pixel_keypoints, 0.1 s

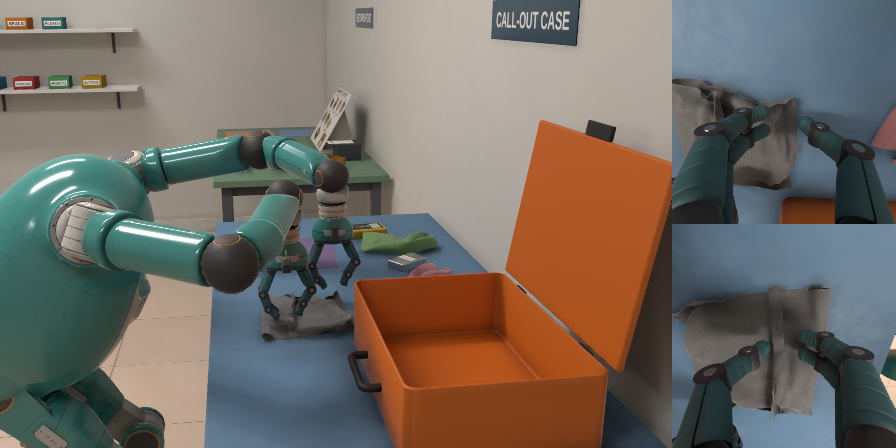R -100 174 1518, 1 96 26, -99 4 -14, 30, tips 0 -24 145, 12 23 146, -12 23 146. L -7 124 1647, 1 96 27, 99 -5 14, 30, tips 0 25 145, 12 -23 146, -12 -23 146. Base. Camera 1419, -1 -96 -27

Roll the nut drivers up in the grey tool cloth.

R450545502465627502437629501t500500500i500501500m500500500 L496504500506580500487582500t500500500i500500500m500500500
